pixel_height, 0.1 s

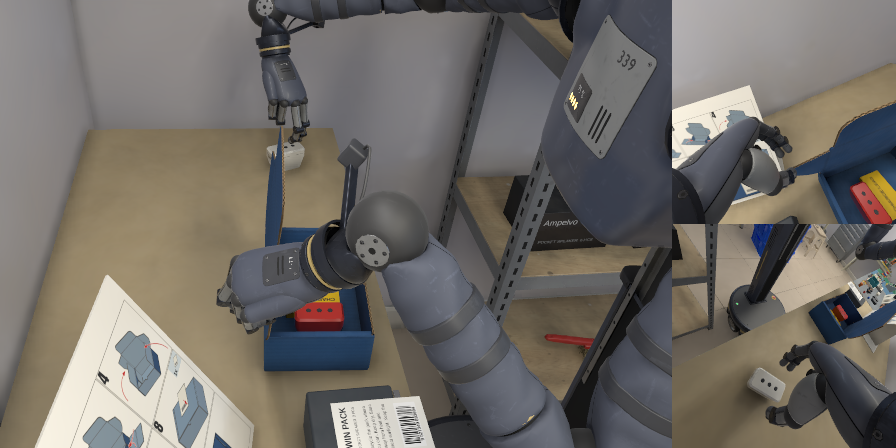R -48 625 1086, -11 98 14, 50 18 -85, 63, tips 15 8 124, 24 86 125, 7 87 126, -10 40 66, -22 39 60. L -39 518 499, -4 92 38, 100 0 10, 22, tips 15 -28 124, 24 -65 125, 6 -66 126, -10 -40 66, -21 -39 60. Base. Camera 723, 5 63 78, 100 -8 0

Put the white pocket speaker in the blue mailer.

R285126092500500500501t500500500i500500500m500500500r500500499l500500500 L264298205500500500501t500500500i500500500m500500500r499500500l500500500 B500500500
